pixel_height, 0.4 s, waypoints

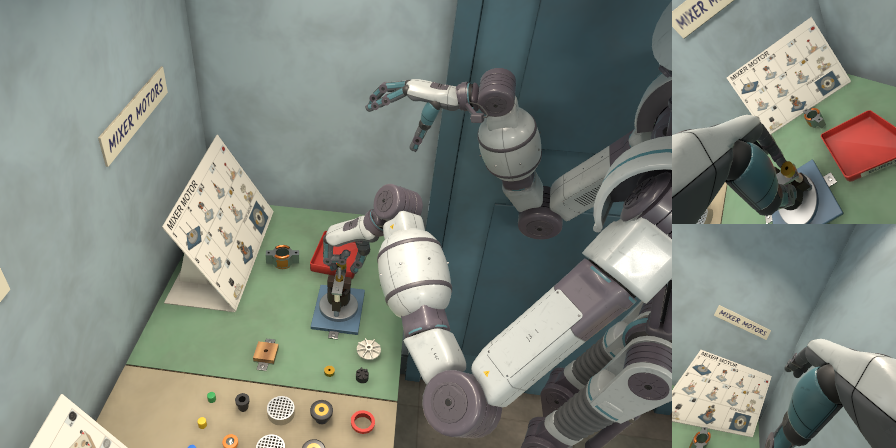R 150 732 1278, -57 81 10, -74 -57 36, 119, tips 21 -14 152, 30 130 154, 6 130 154. L 35 1022 1087, 0 100 0, 99 0 -15, 16, tips 22 -34 153, 23 -86 155, 9 -55 93. Base. Camera 1156, 1 63 77, 100 -1 0

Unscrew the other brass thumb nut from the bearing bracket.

R393124423500500500500t500500500i500500500m500500500 L337259134500500500498t500500500i500504500m500500500 B500500500
